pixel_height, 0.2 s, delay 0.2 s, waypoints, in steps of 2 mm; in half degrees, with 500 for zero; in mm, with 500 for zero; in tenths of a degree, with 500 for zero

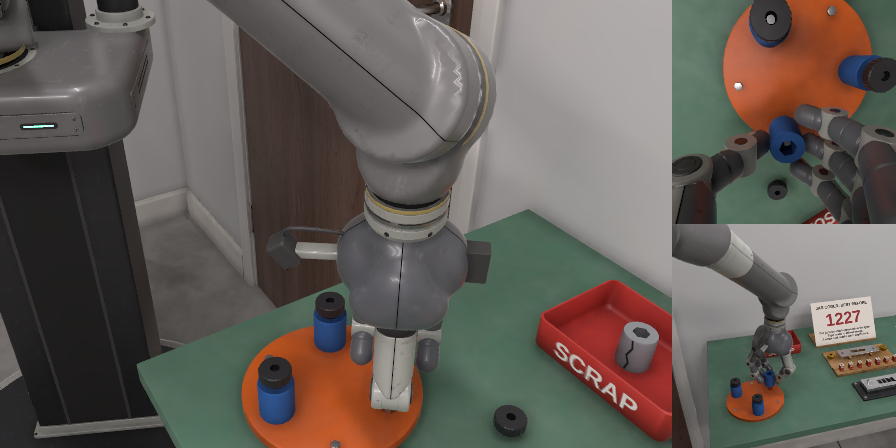R 54 448 439, 1 99 12, 13 -12 98, 28, tips 0 -24 175, 30 18 176, 0 27 179, -30 18 176. Base. Camera 1315, 0 56 83, 100 -1 0

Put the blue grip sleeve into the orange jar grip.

R391374428498501500486t500507498i500501500m500488497r500500500 B500500500
